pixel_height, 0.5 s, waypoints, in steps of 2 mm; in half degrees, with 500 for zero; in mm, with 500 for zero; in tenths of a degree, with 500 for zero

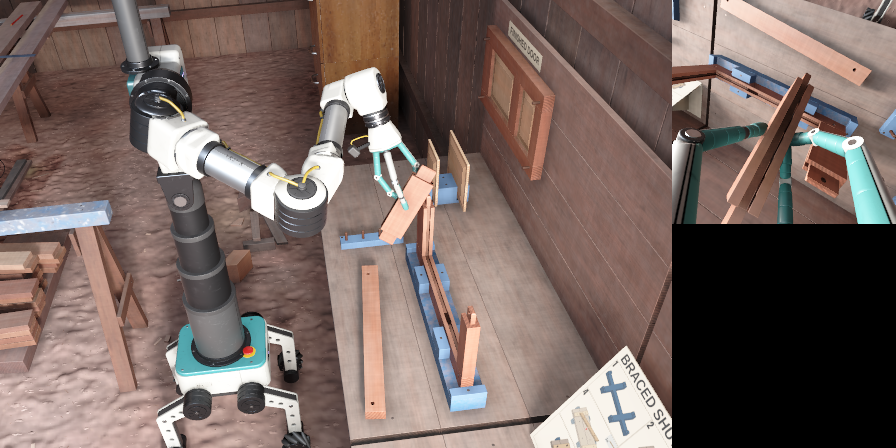R 119 906 1229, 29 92 -27, 8 25 96, 17, tips 0 -28 198, 4 6 196, -7 6 196. Base. Camera 1972, -3 62 79, 100 5 0

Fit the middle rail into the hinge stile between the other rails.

R427230525503570488496t500534488i498476494m501479495 B500500500
